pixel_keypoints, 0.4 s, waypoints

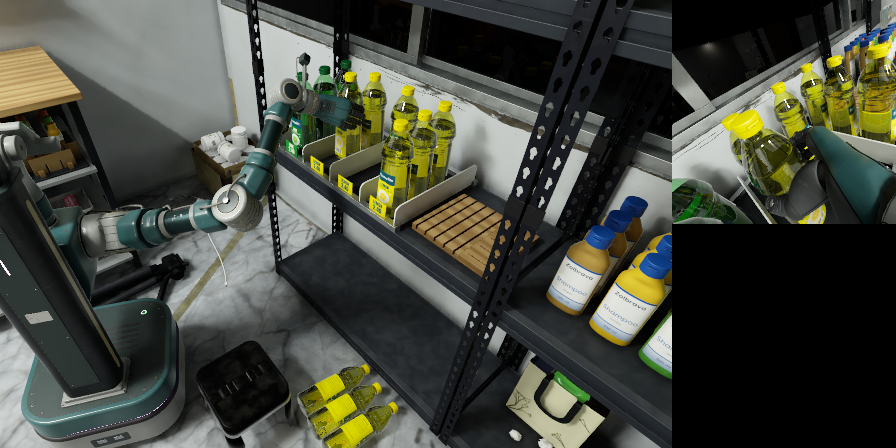R 37 -333 1221, 36 -9 93, 90 29 -32, 61, tips 14 10 125, 20 85 125, 3 86 125, -13 82 122, -27 81 109. Base. Camera 1360, 1 -77 -64

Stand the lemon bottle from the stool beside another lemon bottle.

R501324507504330505524337510t505536492i500479498m501488498r500495500l500500500 B500500500
